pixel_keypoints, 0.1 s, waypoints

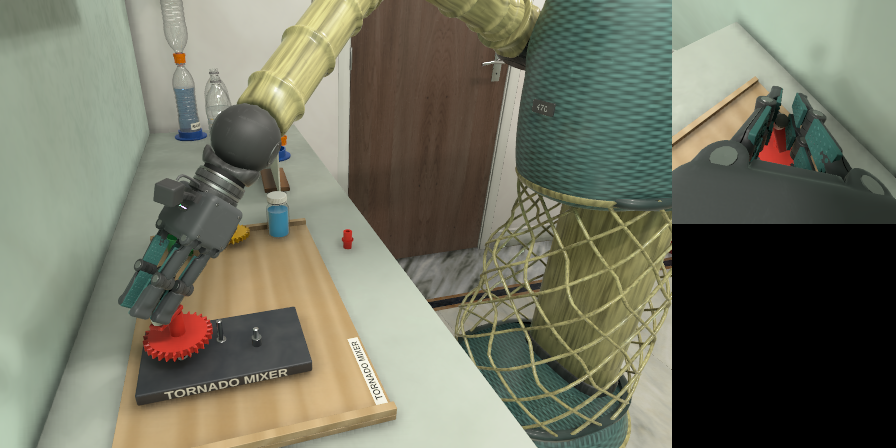R -223 93 532, -48 87 -12, -73 -32 60, 17. Camera 478, 0 -89 -45

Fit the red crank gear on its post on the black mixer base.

R366485503318618513311608494
